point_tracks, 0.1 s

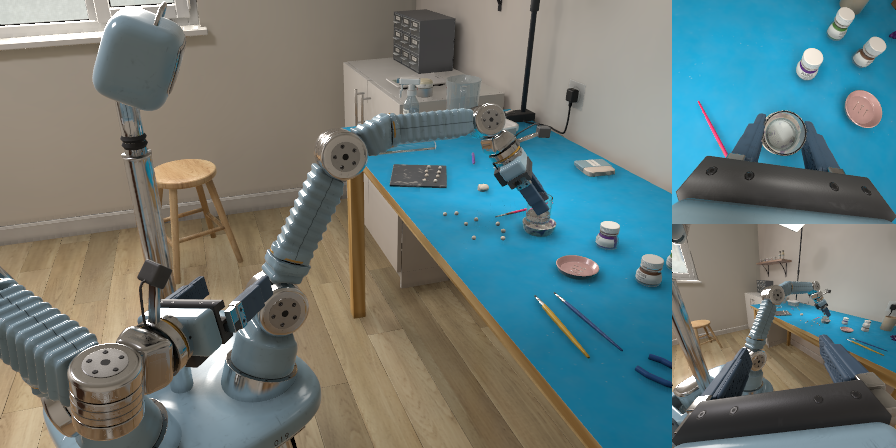R -140 86 780, 40 -36 84, 89 -5 -45, 94. L 451 -48 1303, 61 77 19, -30 44 -84, 50. Camera 634, -3 -89 -45
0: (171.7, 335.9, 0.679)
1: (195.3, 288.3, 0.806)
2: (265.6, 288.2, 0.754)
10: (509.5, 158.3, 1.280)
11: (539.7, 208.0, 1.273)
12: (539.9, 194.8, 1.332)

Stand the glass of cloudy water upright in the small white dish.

0: (171.4, 336.0, 0.679)
1: (195.0, 288.3, 0.806)
2: (265.3, 288.1, 0.754)
10: (510.6, 164.3, 1.285)
11: (540.8, 212.8, 1.282)
12: (541.0, 201.3, 1.333)
